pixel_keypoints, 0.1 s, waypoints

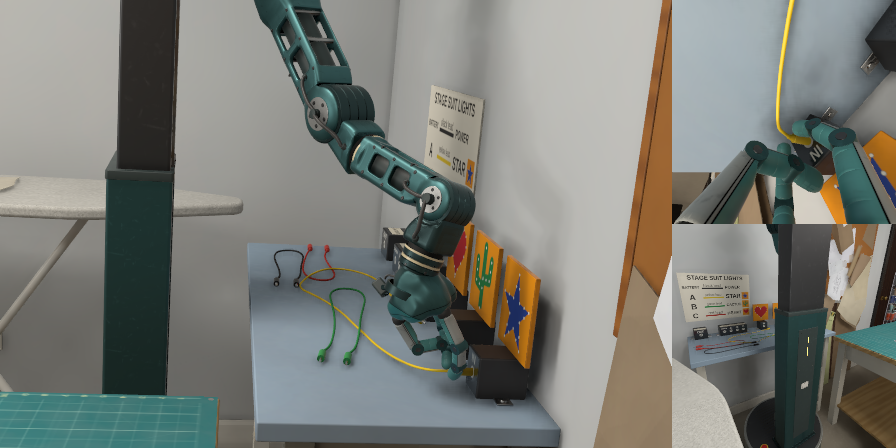R 155 208 1264, 30 92 24, 95 -32 4, 30, tips 0 30 106, 18 10 153, -17 10 153. Base. Camera 491, 7 -98 -21

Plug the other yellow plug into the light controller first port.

R583593500588714499623696500t500500500i500500499m500500499 B500500500
